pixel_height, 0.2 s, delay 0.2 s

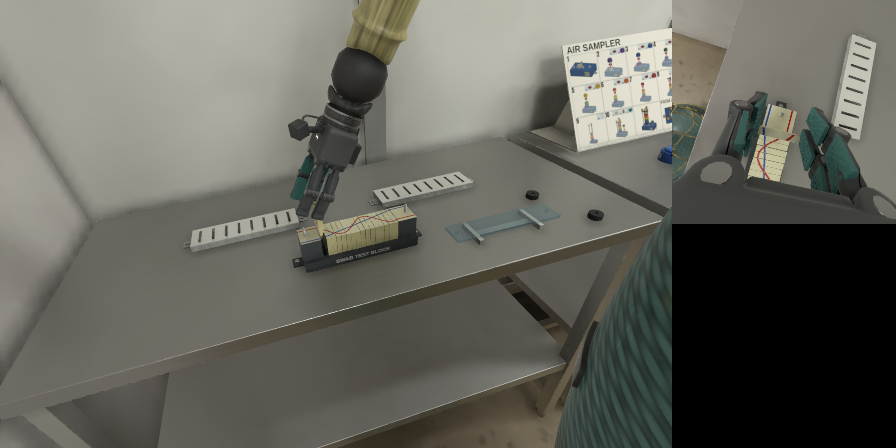R -81 315 535, -46 88 -12, -26 0 97, 51. Base. Camera 457, -5 57 82, 100 10 0

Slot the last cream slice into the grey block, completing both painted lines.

R309204131500500500490 B500500500
